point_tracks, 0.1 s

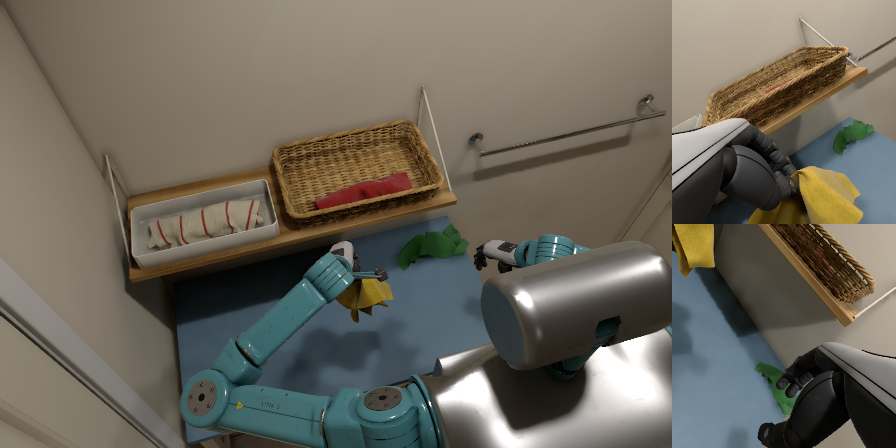R 376 120 1231, 3 61 79, -57 -64 52, 44, tips 15 17 124, 21 76 125, 4 77 125. L 45 111 1095, 33 53 78, 20 77 -60, 0, tips 16 -42 123, 21 -57 125, 5 -55 124. Base. Camera 1386, -3 -61 -79
0: (500.7, 243.9, 1.136)
1: (499.1, 281.7, 1.215)
2: (480.0, 263.5, 1.248)
3: (0.015, 0.017, 0.124)
4: (0.021, 0.076, 0.125)
5: (0.004, 0.077, 0.125)
10: (337.6, 247.0, 1.001)
11: (357.0, 278.0, 1.089)
12: (354.9, 270.3, 1.101)
13: (0.016, -0.042, 0.123)
14: (0.021, -0.057, 0.125)
15: (0.005, -0.055, 0.124)
base: (0.000, 0.000, 0.000)

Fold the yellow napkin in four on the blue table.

0: (498.5, 249.6, 1.154)
1: (497.1, 286.4, 1.232)
2: (478.3, 268.3, 1.265)
4: (0.021, 0.077, 0.125)
10: (337.9, 253.3, 1.018)
11: (357.0, 283.3, 1.106)
12: (355.0, 275.6, 1.118)
13: (0.020, -0.073, 0.105)
14: (0.020, -0.034, 0.113)
15: (0.005, -0.045, 0.119)
